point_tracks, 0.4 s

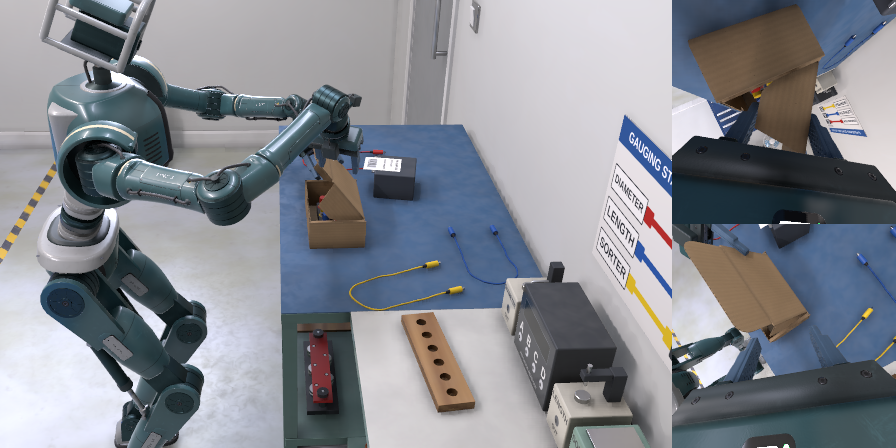R 7 -134 1706, 8 52 85, 95 22 -23, 68. L -21 -147 1961, 40 80 -45, 80 -54 -25, 64. Base. Camera 1003, 2 -86 -51
0: (333.5, 129.9, 1.604)
1: (319.5, 159.4, 1.716)
2: (356.6, 167.4, 1.696)
10: (308.9, 131.3, 2.014)
11: (340.0, 156.7, 1.950)
12: (313.9, 175.1, 1.972)
base: (0.000, 0.000, 0.000)

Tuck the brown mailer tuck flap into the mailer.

0: (347.6, 112.4, 1.677)
1: (322.7, 144.9, 1.774)
2: (359.9, 150.9, 1.776)
10: (308.9, 131.3, 2.014)
11: (337.7, 158.4, 1.952)
12: (316.2, 173.6, 1.970)
